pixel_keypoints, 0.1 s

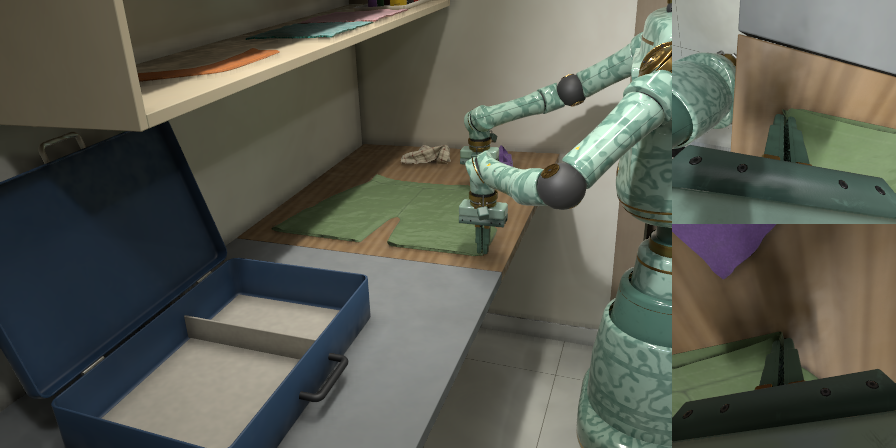R 451 -121 2049, 9 92 39, 90 10 -43, 3. L 370 61 1645, 8 91 40, -90 -10 42, 4. Base. Camera 748, -9 -92 -39

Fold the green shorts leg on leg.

R641385500639440499643440501 L645468499639533500651534498 B500500500
